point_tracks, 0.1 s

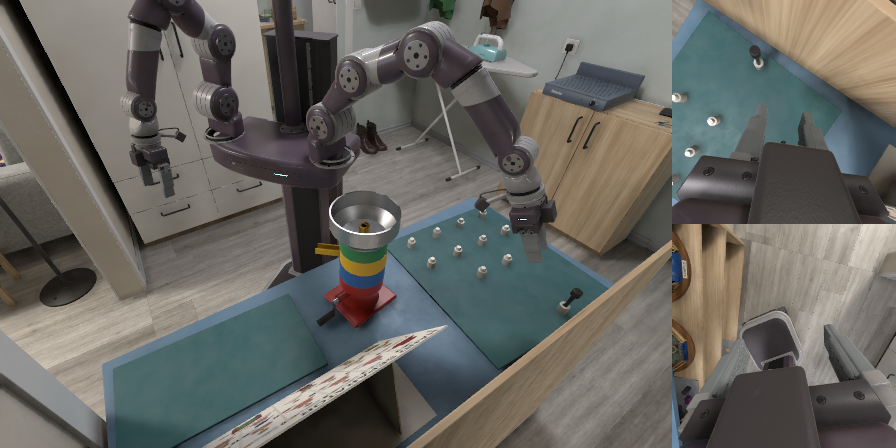R -507 -107 963, -7 84 55, -81 -37 45, 94. L 441 57 741, 38 85 36, -59 52 -61, 40. Base. Camera 740, -1 -77 -64
0: (147.3, 145.1, 0.898)
1: (168.9, 192.0, 0.937)
2: (145.9, 179.4, 0.989)
10: (526.1, 201.3, 0.698)
11: (532.8, 257.2, 0.723)
12: (539.1, 241.5, 0.760)
base: (0.000, 0.000, 0.000)

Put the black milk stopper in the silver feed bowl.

0: (147.4, 145.1, 0.898)
1: (168.9, 192.0, 0.937)
2: (145.9, 179.3, 0.989)
10: (547.3, 211.9, 0.710)
11: (556.1, 266.2, 0.733)
12: (559.8, 249.7, 0.771)
base: (0.000, 0.000, -0.001)
